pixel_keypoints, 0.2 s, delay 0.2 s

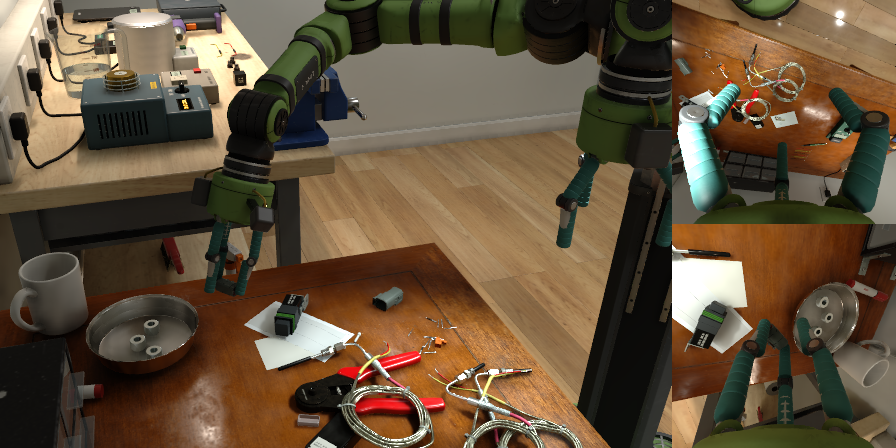R -154 79 903, -23 96 15, -51 1 -86, 36. L 275 7 683, 0 88 48, 88 23 -41, 102. Camera 601, 0 -88 -48

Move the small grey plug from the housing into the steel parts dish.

R374479478364601481331599496 L787345500
